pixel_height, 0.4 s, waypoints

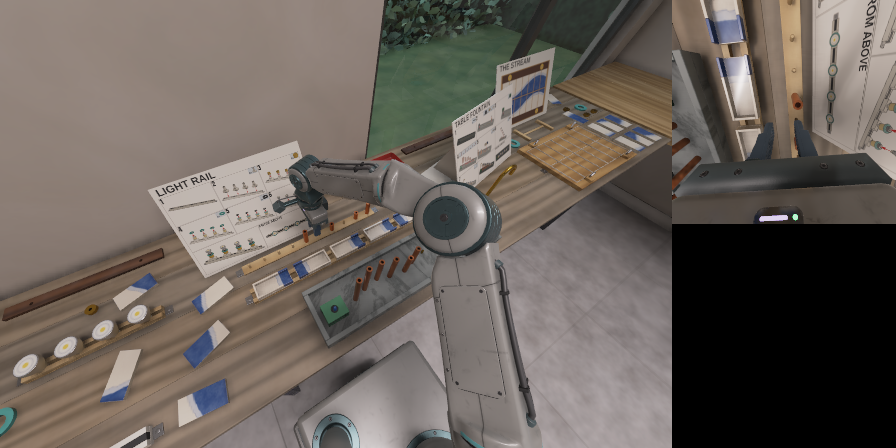R -67 618 428, 1 100 -1, -50 1 87, 28. Base. Head 60 54. Camera 717, 0 81 58, 100 0 0

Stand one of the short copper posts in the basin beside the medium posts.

R303225093501501500500 B500500500
